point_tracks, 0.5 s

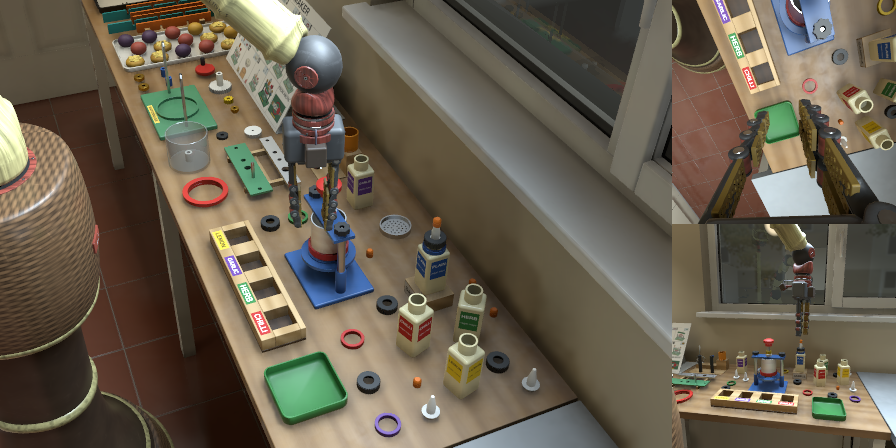R -39 -16 1346, -3 77 64, 99 -6 11, 36. Base. Camera 2001, 1 -77 -64
0: (312.1, 153.5, 1.269)
1: (294.7, 214.1, 1.343)
2: (328.3, 212.0, 1.350)
base: (0.000, 0.000, 0.000)

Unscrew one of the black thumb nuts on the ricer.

0: (333.5, 127.7, 1.325)
1: (316.4, 183.5, 1.407)
2: (347.7, 189.1, 1.397)
